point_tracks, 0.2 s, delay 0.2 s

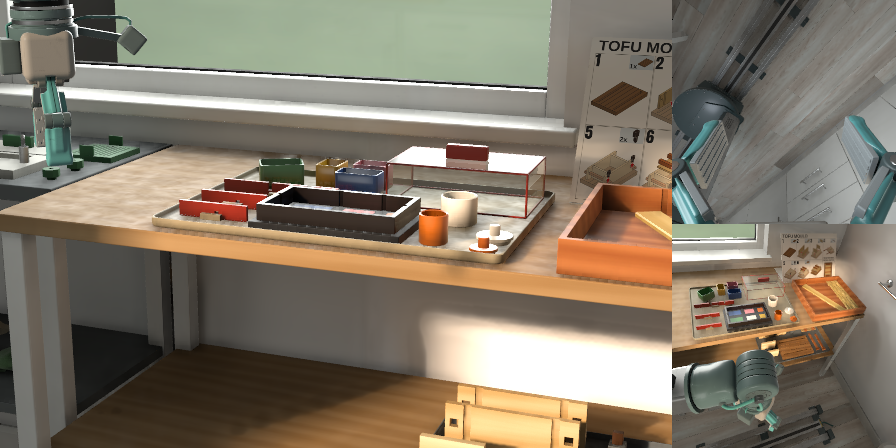R -303 -73 1201, 1 96 27, 35 24 -90, 96. Base. Camera 467, 0 -96 -27
0: (43.4, 41.9, 1.169)
1: (46.1, 144.7, 1.253)
2: (59.9, 165.3, 1.149)
base: (0.000, 0.000, 0.000)

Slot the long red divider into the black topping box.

0: (44.6, 42.3, 1.169)
1: (47.0, 145.1, 1.254)
2: (60.8, 165.7, 1.149)
base: (0.000, -0.106, 0.000)
